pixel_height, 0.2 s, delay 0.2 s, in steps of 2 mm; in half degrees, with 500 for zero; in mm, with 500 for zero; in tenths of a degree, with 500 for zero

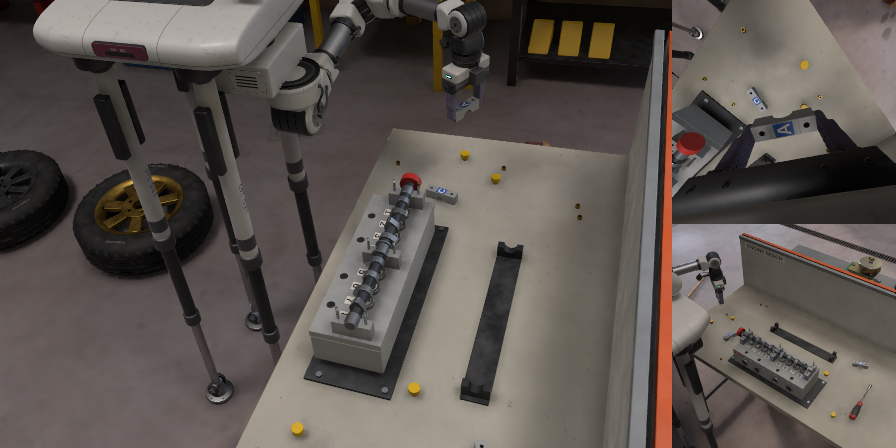R 207 946 1400, -1 100 0, 77 1 64, 80. Base. Camera 1997, -7 68 73, 99 11 0

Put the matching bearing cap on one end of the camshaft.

R464105526500500500488 B500492500
